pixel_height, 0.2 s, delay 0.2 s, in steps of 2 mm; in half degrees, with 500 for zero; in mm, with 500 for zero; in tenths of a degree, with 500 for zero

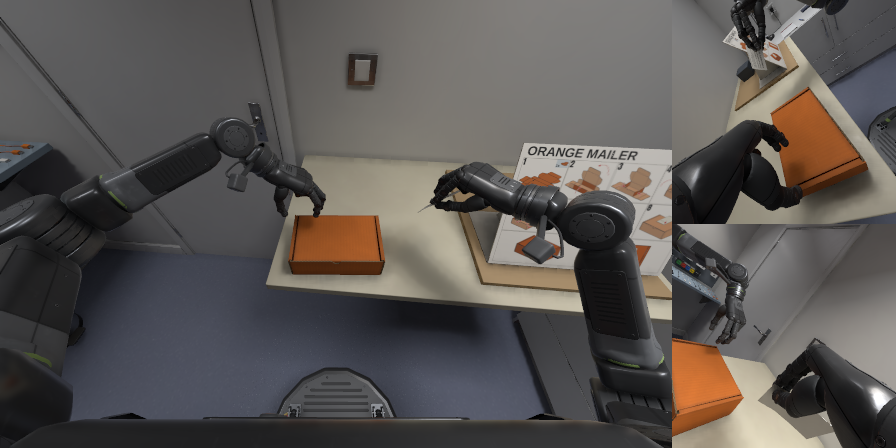R 211 342 352, -40 81 44, -54 -59 60, 0, tips 17 37 124, 23 48 125, 5 48 125, -10 43 56, -22 42 51. L -89 430 400, -1 100 0, -100 -1 -9, 61, tips 15 -9 124, 24 -85 126, 6 -85 125, -10 -40 66, -21 -39 60. Base. Camera 1447, 0 77 64, 100 0 0

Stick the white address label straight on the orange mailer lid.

R409210539506466511500t502512496i498493497m500496498r500500499l501499501 L303204517499490502485t500491500i499510500m500510500r499500500l501500500
